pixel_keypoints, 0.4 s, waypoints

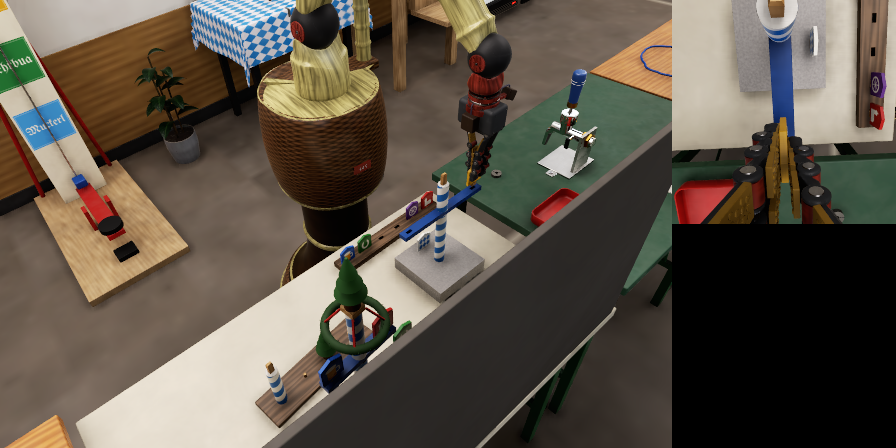R 321 -126 1154, 9 71 69, -62 -51 60, 5. Base. Camera 1012, -10 -71 -69

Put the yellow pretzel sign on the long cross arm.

R641359508639426509633421506
